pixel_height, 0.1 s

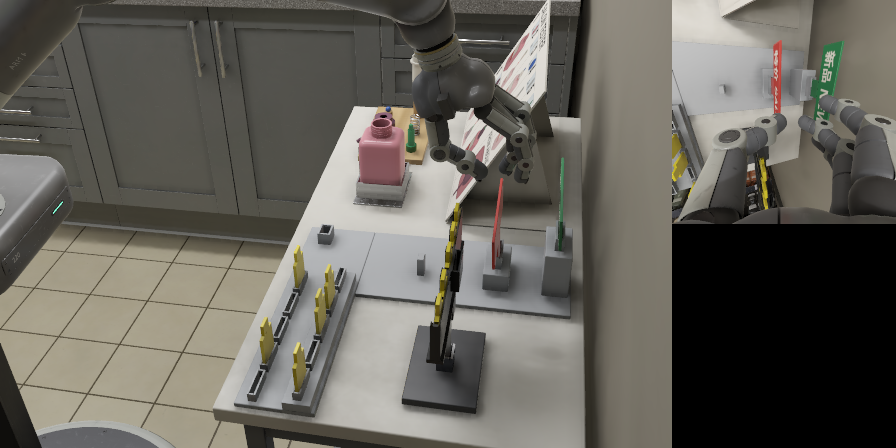R 175 612 1013, 35 94 -2, 91 -34 -24, 15, tips 0 -8 174, 30 54 178, 0 30 178, -30 54 178. Base. Camera 835, -3 57 82, 100 6 0

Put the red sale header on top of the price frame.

R488177192500500499501t500500500i500501500m500500500r500500500 B500500500
